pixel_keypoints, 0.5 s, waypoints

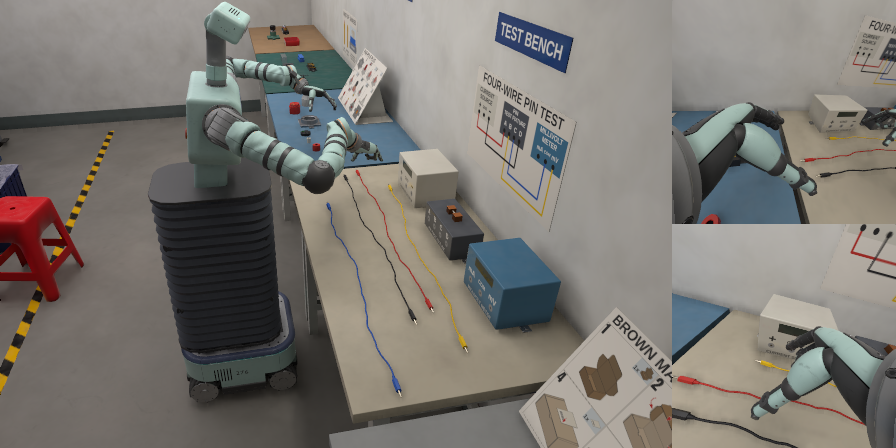R 110 -227 1792, 1 45 89, 100 1 -2, 61, tips 13 -11 103, 13 89 104, 5 37 62. L -52 -454 1998, 27 91 -32, -94 18 -29, 81, tips 13 10 103, 18 -89 104, 3 -90 105. Base. Camera 1709, -1 -85 -52

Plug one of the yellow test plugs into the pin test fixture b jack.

R534375502522406501541406501t500500500i500499500m500500501 L477288496473328497497324497t500500500m500500500 B507512496
